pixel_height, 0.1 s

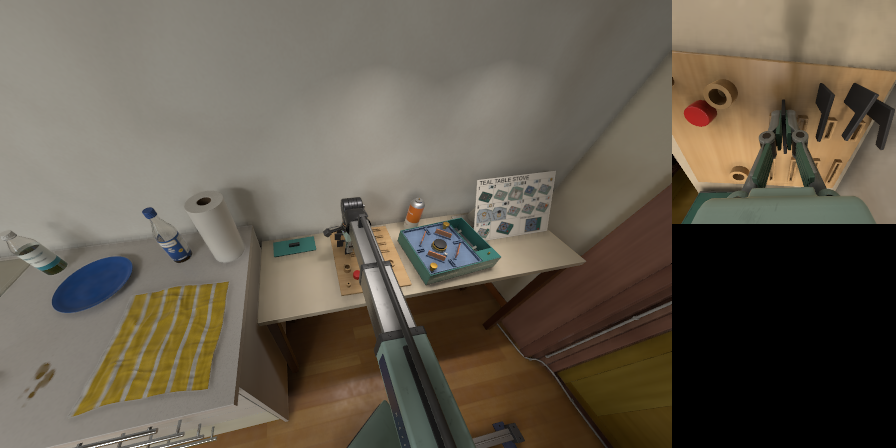R 55 742 610, 0 100 0, -28 0 96, 4. Base. Camera 789, 0 70 72, 100 0 0

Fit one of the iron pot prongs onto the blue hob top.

R348246057500500500496 B500500500
